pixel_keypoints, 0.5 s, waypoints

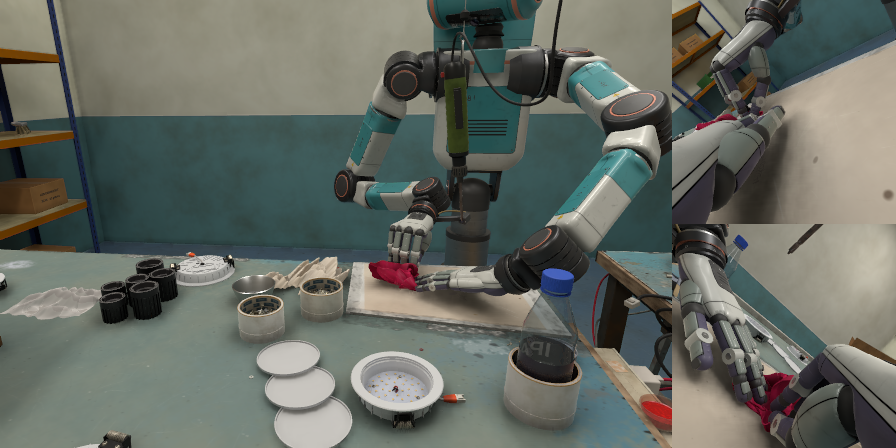R 152 95 862, -23 96 -17, -40 -25 -88, 0, tips 18 47 119, 22 60 122, 4 46 121, -13 50 119, -28 52 107. L 236 170 788, -14 88 45, 66 42 -62, 26, tips 56 -104 74, 26 -140 92, 5 -151 96, -18 -141 93, -40 -120 81. Camera 1148, -1 -96 -30

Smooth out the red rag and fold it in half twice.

R584488502574573501572571501t498502499i499497499m500499500r500500500l500500500 L643556503632644507619631496t500500499i500500500m501510510r500501501l500500500
